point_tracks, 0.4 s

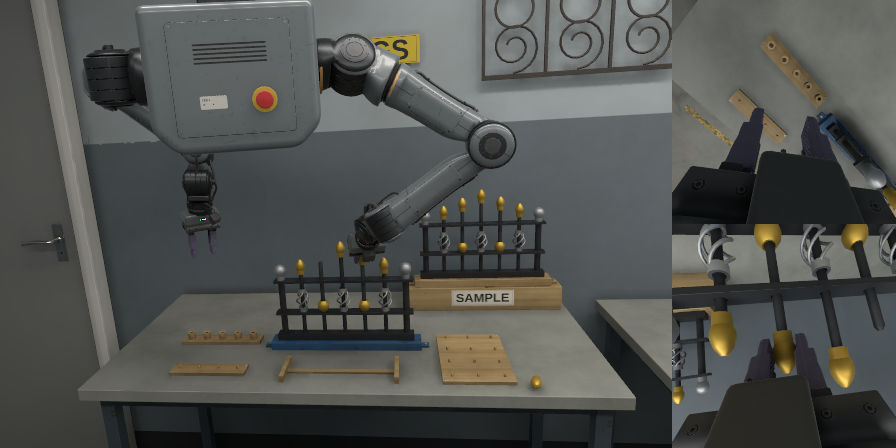R 74 92 1424, -6 43 90, -99 10 -12, 25. L -380 76 1451, -3 91 40, 87 -17 46, 44. Base. Camera 1468, -6 -97 -24
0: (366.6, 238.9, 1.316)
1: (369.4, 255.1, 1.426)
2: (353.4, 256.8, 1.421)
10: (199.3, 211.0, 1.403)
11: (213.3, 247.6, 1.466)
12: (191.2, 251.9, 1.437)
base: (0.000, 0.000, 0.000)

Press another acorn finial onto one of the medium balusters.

0: (366.8, 241.6, 1.315)
1: (365.4, 259.4, 1.423)
2: (358.4, 260.2, 1.421)
